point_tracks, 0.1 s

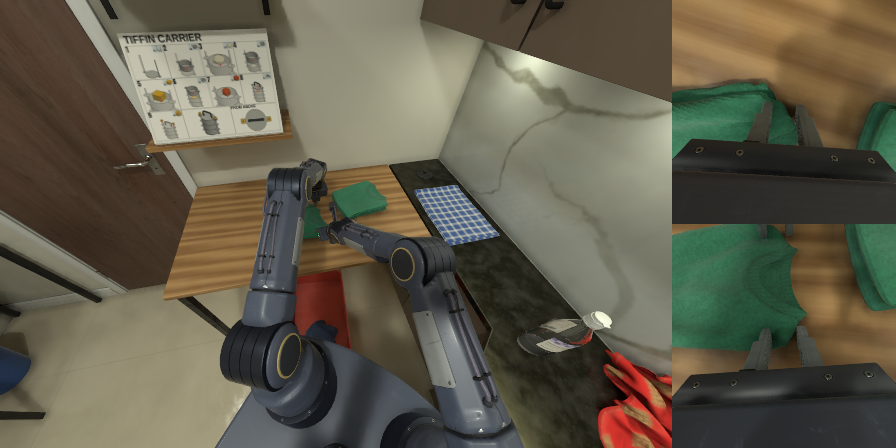R -41 28 907, -30 3 95, 92 -25 30, 31. L -108 -92 1011, -15 48 86, 92 -25 30, 28. Base. Head 29 49. Camera 719, 0 -66 -75
0: (333.6, 230.0, 0.792)
1: (319.0, 231.6, 0.899)
2: (330.7, 228.4, 0.914)
10: (312.8, 186.1, 0.907)
11: (316.1, 201.5, 1.018)
12: (306.0, 203.9, 1.003)
base: (0.000, 0.000, 0.000)
head: (0.500, 0.850)

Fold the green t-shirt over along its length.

0: (332.7, 230.9, 0.794)
1: (318.9, 232.4, 0.902)
2: (329.6, 229.4, 0.915)
10: (311.9, 186.8, 0.908)
11: (315.4, 202.2, 1.018)
12: (305.8, 204.6, 1.005)
head: (0.502, 0.850)
